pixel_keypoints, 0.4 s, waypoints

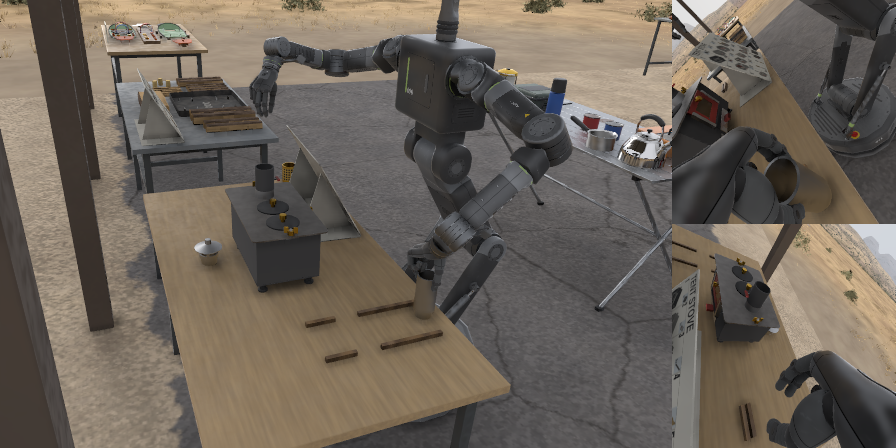R -236 -387 1927, -5 89 46, -37 41 -84, 34, tips 15 22 124, 24 71 125, 6 72 125, -10 40 66, -21 39 60. L 235 144 1447, -4 89 45, 38 43 -82, 48, tips 15 -13 124, 24 -77 126, 6 -76 125, -10 -40 63, -21 -39 57. Base. Camera 883, 4 -89 -45

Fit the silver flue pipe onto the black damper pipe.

R430278500433329498428332502t500500500i500500500m500500500r500500500l500500500 L596511494596581498585565490t502467492i498519496m500517495r500500496l500500496 B500500500
